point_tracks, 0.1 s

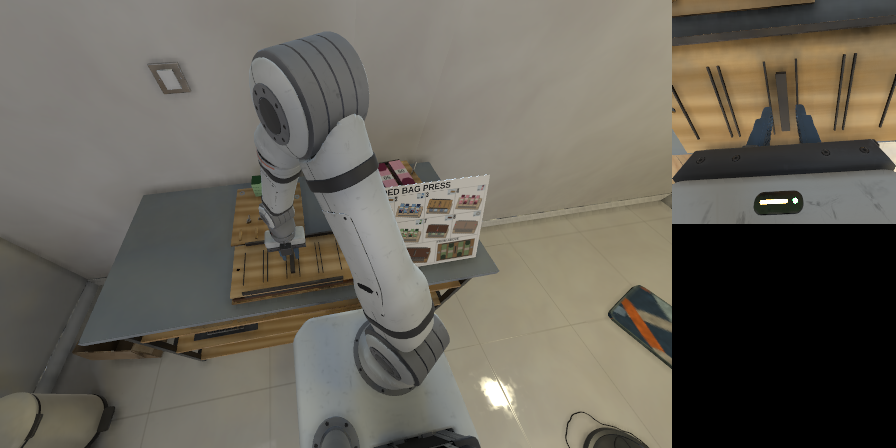R -147 102 757, 0 60 80, 98 -14 11, 30. Base. Head -10 53. Camera 755, 0 -60 -80
0: (283.2, 233.4, 0.661)
1: (282.0, 255.5, 0.755)
2: (297.4, 253.1, 0.760)
base: (0.000, 0.000, 0.000)
head: (-0.178, 0.929)

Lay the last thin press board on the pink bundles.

0: (283.5, 235.3, 0.669)
1: (282.2, 256.9, 0.763)
2: (297.4, 254.6, 0.768)
